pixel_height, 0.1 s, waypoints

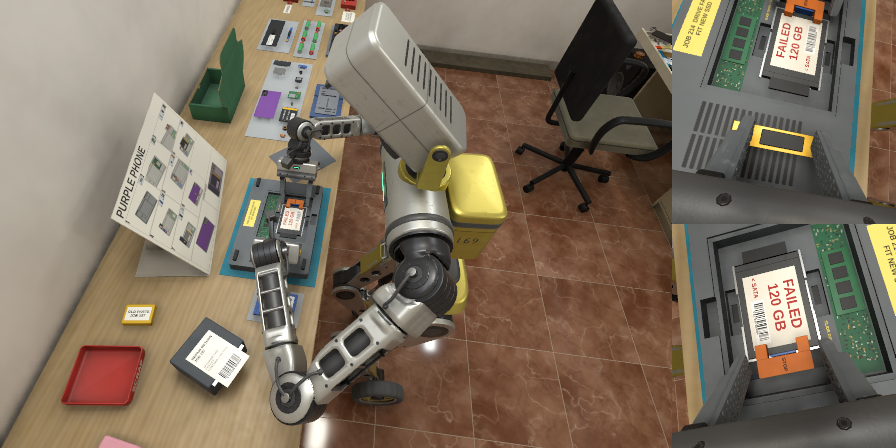R -64 917 729, -6 85 -52, -99 0 11, 65. L -85 893 547, 7 81 59, 99 0 -12, 54. Base. Camera 951, 5 82 58, 100 -6 0

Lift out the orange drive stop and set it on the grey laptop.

R294199034500500500479 L282246059500499500500 B500500500
